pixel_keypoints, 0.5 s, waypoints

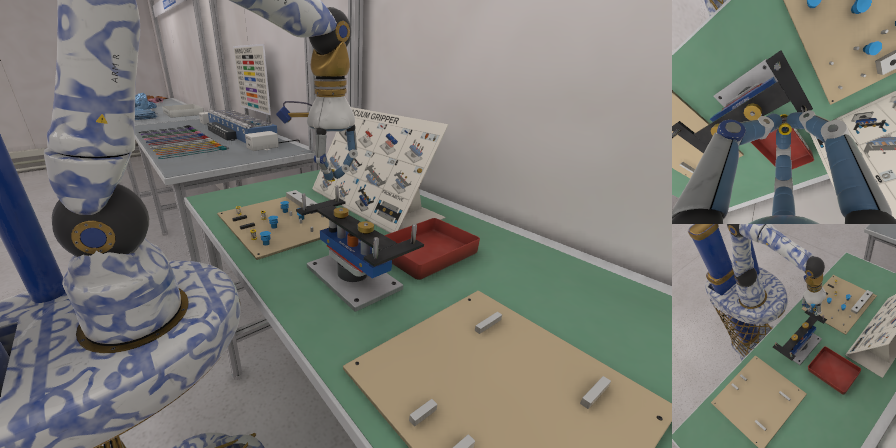R -9 -107 706, 1 89 45, 46 -40 79, 8, tips 0 -12 145, 11 6 146, -10 5 145. Base. Camera 1269, -1 -90 -44

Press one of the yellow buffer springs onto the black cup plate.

R550342339548449350546443349t500513493i481488487m518492489 B500500500
